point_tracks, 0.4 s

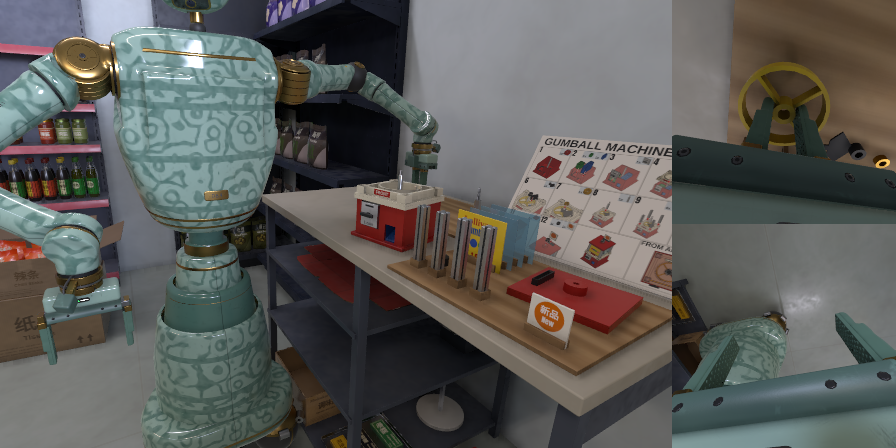R -448 226 714, -3 96 29, -86 13 -50, 110. L 281 -120 1320, -2 96 29, 49 27 -83, 24. Base. Camera 1143, 3 -96 -29
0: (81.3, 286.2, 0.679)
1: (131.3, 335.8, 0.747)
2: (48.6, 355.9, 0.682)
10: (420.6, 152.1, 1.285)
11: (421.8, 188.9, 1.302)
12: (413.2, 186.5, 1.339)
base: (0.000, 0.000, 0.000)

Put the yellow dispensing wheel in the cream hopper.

0: (81.2, 286.5, 0.679)
1: (131.3, 336.0, 0.746)
2: (48.5, 356.2, 0.681)
10: (418.6, 139.4, 1.199)
11: (417.3, 178.3, 1.226)
12: (412.8, 177.2, 1.243)
